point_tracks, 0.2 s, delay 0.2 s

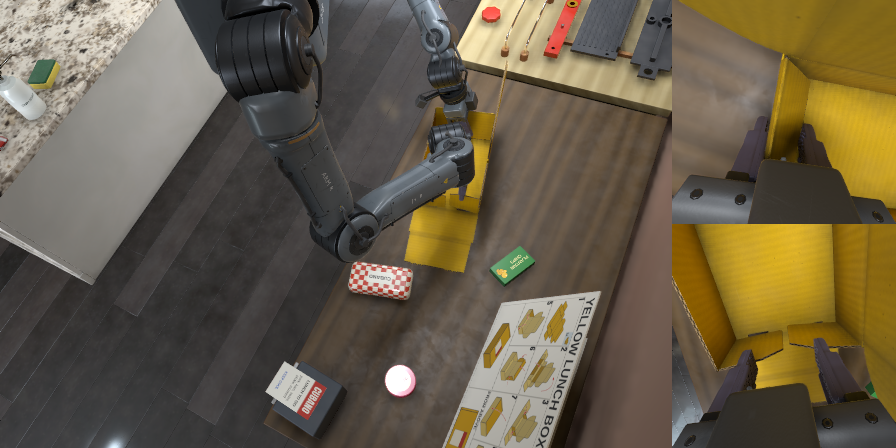R 269 -80 1273, 18 44 88, 94 17 -28, 64. L 355 -264 1403, 46 48 75, -27 88 -39, 36. Base. Camera 2015, -17 -45 -88
0: (446.0, 163.1, 1.168)
1: (428.4, 187.3, 1.285)
2: (463.2, 192.8, 1.261)
10: (454.3, 95.2, 1.313)
11: (465.4, 133.2, 1.392)
12: (469.0, 116.3, 1.414)
base: (0.000, 0.000, 0.000)

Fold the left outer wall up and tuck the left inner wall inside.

0: (447.6, 166.3, 1.174)
1: (429.1, 190.1, 1.291)
2: (464.3, 196.0, 1.267)
10: (453.1, 98.7, 1.334)
11: (468.9, 133.1, 1.411)
12: (472.6, 115.7, 1.429)
